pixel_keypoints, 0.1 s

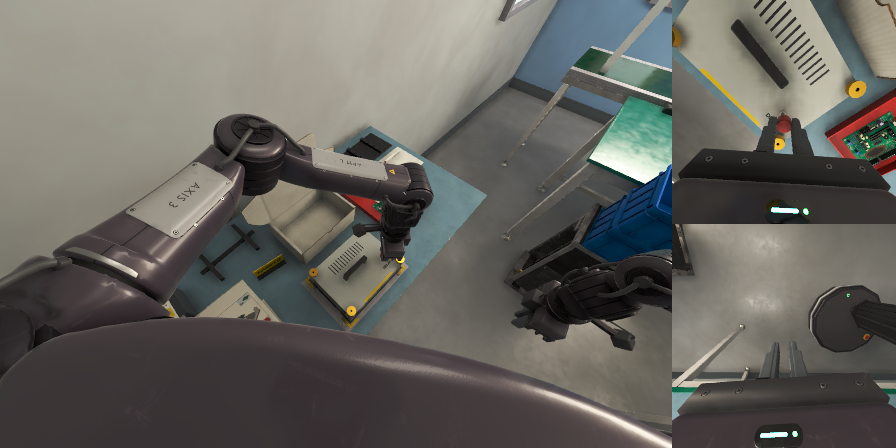R 437 226 574, 0 53 85, -63 65 -41, 12. L 140 84 696, 0 53 85, 0 -85 53, 20. Base. Head 10 58. Camera 740, 0 -53 -85

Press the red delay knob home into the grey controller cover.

R721623500 L555512503547538495547548510 B500500500 E500500
